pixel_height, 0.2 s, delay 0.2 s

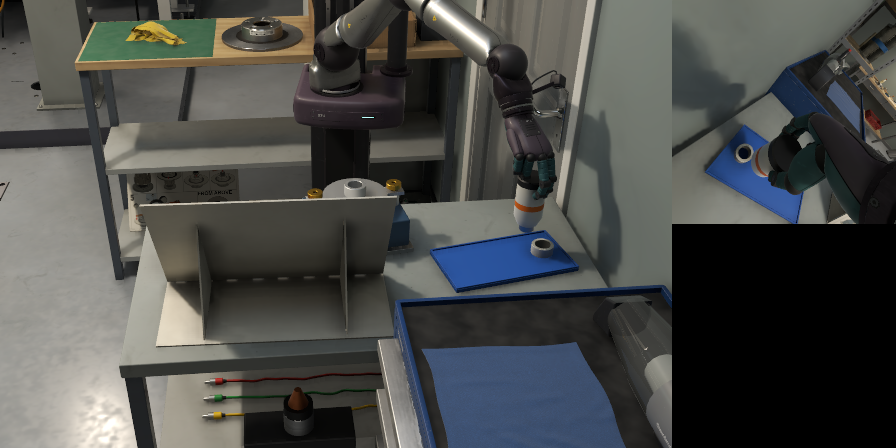R 377 796 1412, 0 100 0, 33 0 -94, 48, tips 15 15 124, 24 78 125, 6 78 125, -10 41 57, -22 41 52. Base. Camera 958, 0 53 85, 100 0 0

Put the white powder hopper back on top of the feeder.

R477160204501508500485t503536490i498481496m500482495r500502499l500501499 B500500500
